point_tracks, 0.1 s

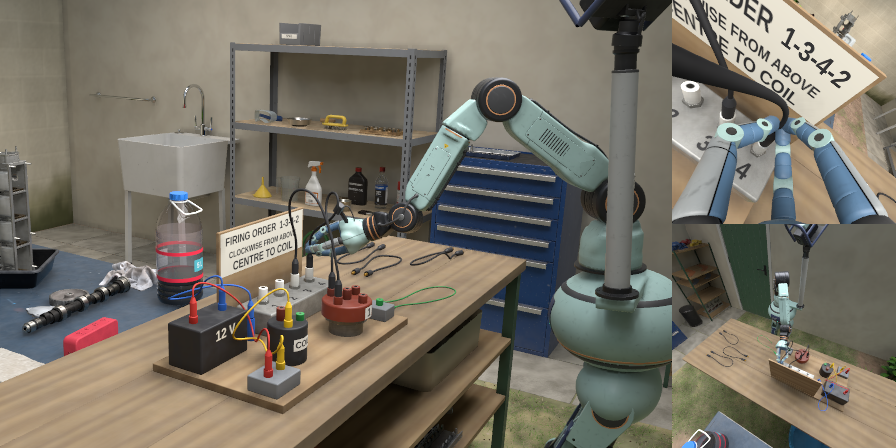R -59 59 1820, -90 29 31, 26 -20 94, 0, tips 0 -14 147, 5 2 148, -3 0 148. Base. Camera 1491, 3 -97 -24
0: (355.2, 232.8, 1.782)
1: (310.4, 247.6, 1.811)
2: (312.8, 245.7, 1.829)
3: (0.000, -0.014, 0.147)
4: (0.005, 0.002, 0.148)
5: (-0.003, 0.000, 0.148)
base: (0.000, 0.000, 0.000)

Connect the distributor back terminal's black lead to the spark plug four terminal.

0: (354.3, 236.8, 1.784)
1: (306.3, 254.9, 1.785)
2: (315.5, 247.5, 1.859)
3: (0.000, 0.021, 0.120)
4: (-0.039, -0.023, 0.097)
5: (0.039, -0.022, 0.096)
